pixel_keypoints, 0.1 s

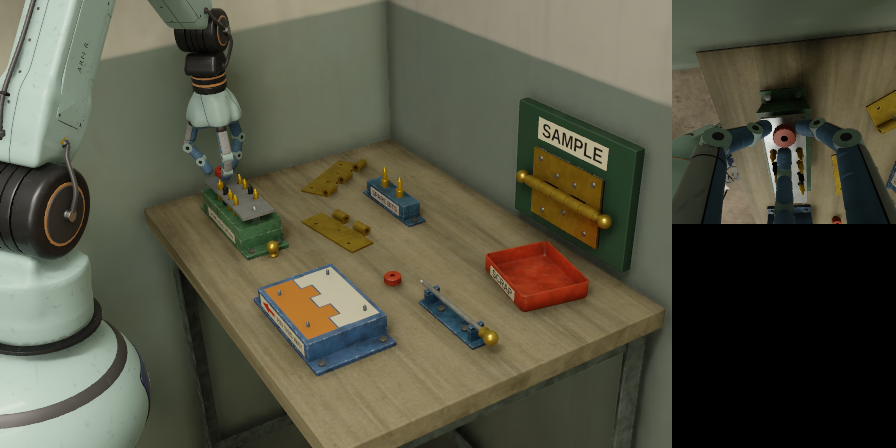R -207 -102 1515, 6 87 48, 99 1 -13, 32, tips 0 -24 146, 21 12 147, -21 13 147. Base. Camera 728, -6 -87 -49

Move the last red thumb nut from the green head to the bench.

R377321500373409507397418493t500501501i500500500m500500500 B500500500
